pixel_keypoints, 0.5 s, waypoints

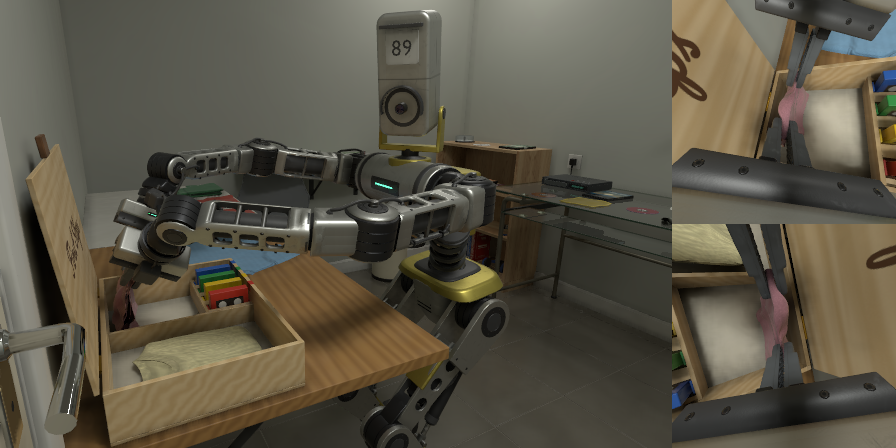R -400 82 853, -27 94 -20, -78 -34 -53, 3. L -363 99 778, -63 50 59, 78 35 52, 9. Base. Camera 423, 1 -96 -27

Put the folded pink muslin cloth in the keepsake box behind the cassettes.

R331490519321578526306573523 L339551524322599524309595528 B500500500
